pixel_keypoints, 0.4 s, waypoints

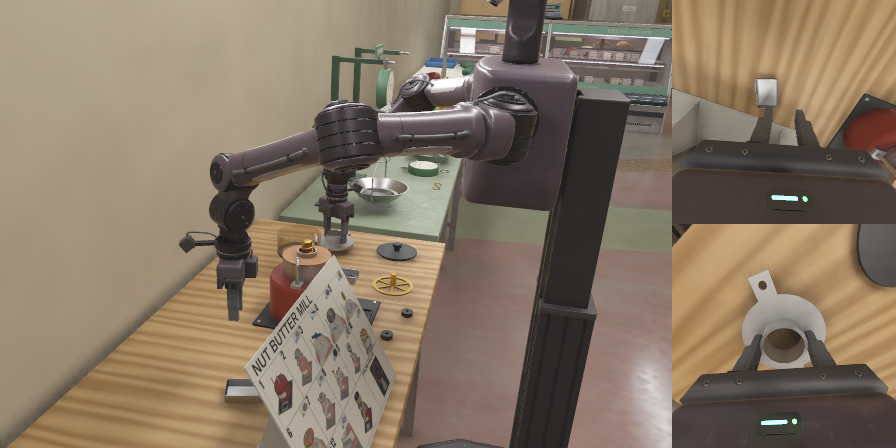R -2 39 1891, -3 93 37, 73 27 -63, 59. L -200 170 1195, -3 93 37, 1 -37 93, 30. Base. Camera 780, 3 -93 -37

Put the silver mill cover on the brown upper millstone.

R499421463489474463507482466 L398544499401616500398635500 B500500500
